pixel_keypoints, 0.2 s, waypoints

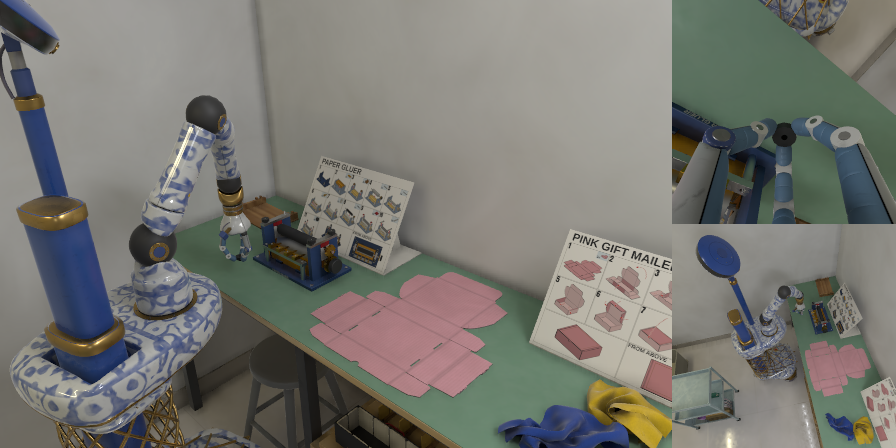R -301 99 1793, 5 90 43, -74 -25 62, 20, tips 0 -17 146, 15 9 146, -16 9 146. Base. Camera 915, -6 -90 -43

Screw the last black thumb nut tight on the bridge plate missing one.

R409463508416517512409515503t500509496i488493494m512494494
